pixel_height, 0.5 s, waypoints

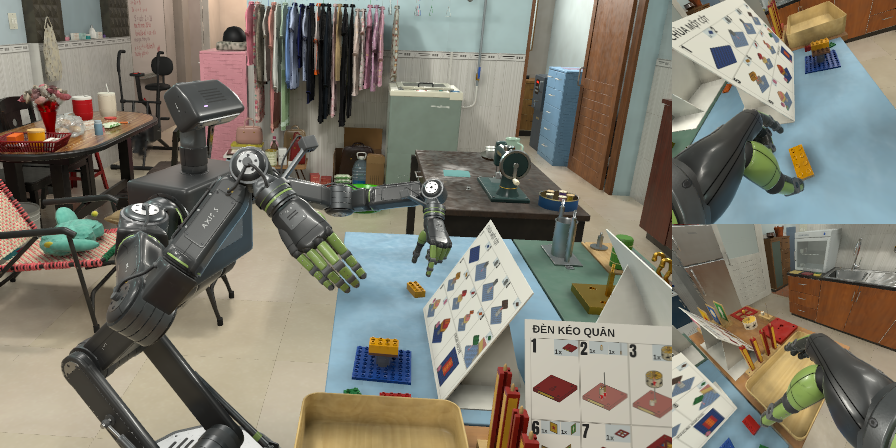R 27 386 910, 62 76 19, 30 -1 -95, 96, tips 15 -12 123, 21 106 124, 4 106 125, -13 107 122, -28 104 102. L 260 655 1529, -30 95 -9, -30 0 96, 54, tips 15 0 124, 16 -94 125, 6 -43 74, -10 -40 66, -21 -39 59. Base. Camera 739, 1 33 94, 100 -3 0

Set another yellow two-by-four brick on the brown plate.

R345261353t500500500 L416286018501504501499t500499500i500500500m500500500r500500500l500500500 B500500500
